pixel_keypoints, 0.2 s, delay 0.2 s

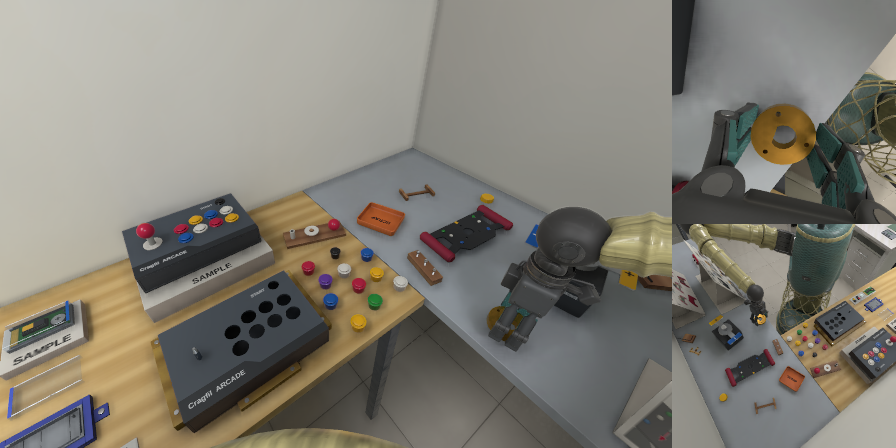R 344 193 584, 0 76 65, -61 51 -60, 74. Base. Camera 575, 0 -76 -65

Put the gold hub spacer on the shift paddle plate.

R713563464697612448668638493
